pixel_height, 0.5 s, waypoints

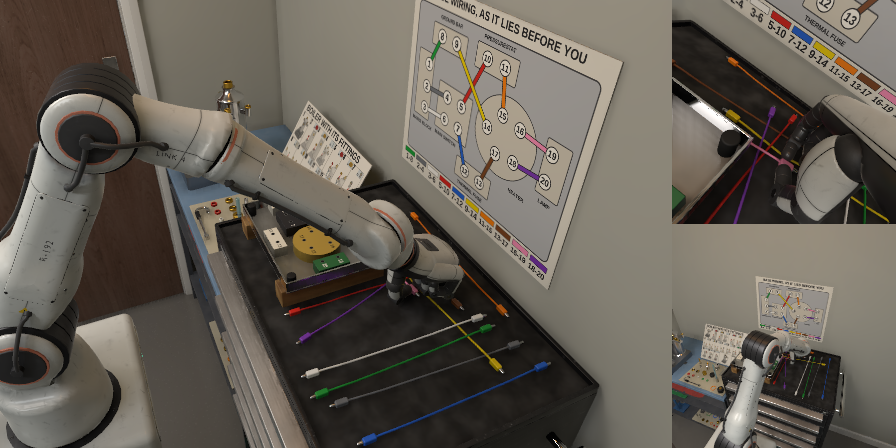R 151 744 762, -5 99 14, 82 -4 56, 0, tips 25 52 152, 26 81 154, 9 62 97, -14 58 86, -30 57 78. Base. Camera 740, 0 60 80, 100 0 0

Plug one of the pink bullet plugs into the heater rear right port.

R411287011499500501500t500501500i500498500m500501493r499502494l499502494 B500500500
